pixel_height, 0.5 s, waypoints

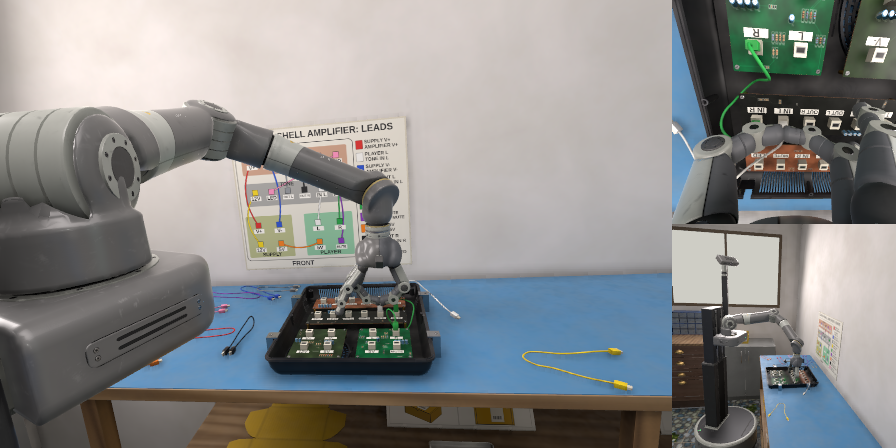R 78 381 868, -3 100 1, -99 -3 13, 0, tips 0 -11 158, 30 98 175, 0 7 160, -30 103 173. Base. Camera 437, -2 19 98, 100 8 0

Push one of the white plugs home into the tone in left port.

R378300063500500500528t500481500i500527482m500518500r500522484 B500500500
